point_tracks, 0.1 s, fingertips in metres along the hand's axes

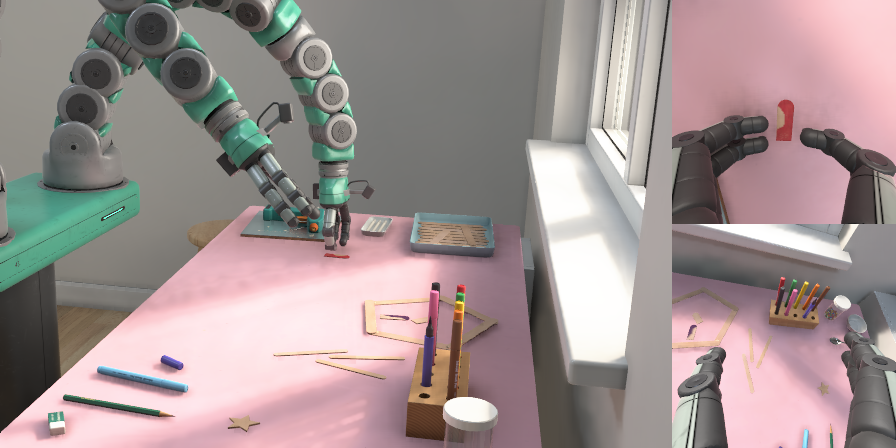R -44 -18 1205, 65 75 -5, -11 2 -99, 126, tips 0 -75 146, 12 74 147, -12 74 147. L -1 49 1783, 2 98 19, -21 19 -96, 30, tips 0 25 129, 12 -23 131, -12 -23 131. Camera 545, 3 -96 -27
0: (246.0, 143.9, 1.211)
1: (309.9, 209.2, 1.277)
2: (294.5, 210.1, 1.132)
3 thumb: (0.000, -0.075, 0.146)
4 index: (0.012, 0.074, 0.147)
5 middle: (-0.012, 0.074, 0.147)
10: (332.8, 188.7, 1.760)
11: (331.7, 249.9, 1.758)
12: (336.9, 244.5, 1.807)
13 thumb: (0.000, 0.025, 0.129)
14 index: (0.012, -0.023, 0.131)
15 middle: (-0.012, -0.023, 0.131)

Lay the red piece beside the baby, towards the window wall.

0: (245.7, 144.0, 1.211)
1: (309.8, 209.3, 1.277)
2: (294.4, 210.2, 1.132)
3 thumb: (0.000, -0.074, 0.146)
10: (335.7, 196.0, 1.754)
11: (331.4, 257.1, 1.761)
12: (336.6, 250.1, 1.808)
13 thumb: (0.000, 0.025, 0.130)
